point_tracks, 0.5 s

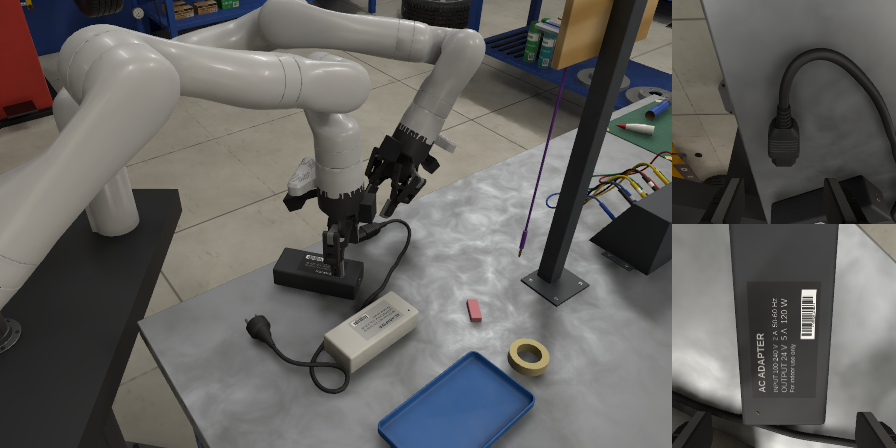R 15 50 999, 6 80 60, 28 -59 76, 85. L 84 -46 1124, -45 85 28, 55 51 -66, 51. Camera 730, 0 -79 -61
0: (340.0, 193.8, 0.927)
1: (335.3, 272.5, 0.959)
2: (352.2, 233.6, 1.039)
10: (409.3, 143.4, 1.091)
11: (390.1, 208.1, 1.101)
12: (367.8, 190.1, 1.148)

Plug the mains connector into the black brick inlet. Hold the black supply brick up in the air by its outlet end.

0: (341.2, 212.0, 0.948)
1: (336.5, 288.4, 0.980)
2: (353.0, 249.0, 1.060)
10: (406.0, 159.3, 1.109)
11: (387.1, 222.8, 1.119)
12: (365.3, 204.5, 1.166)
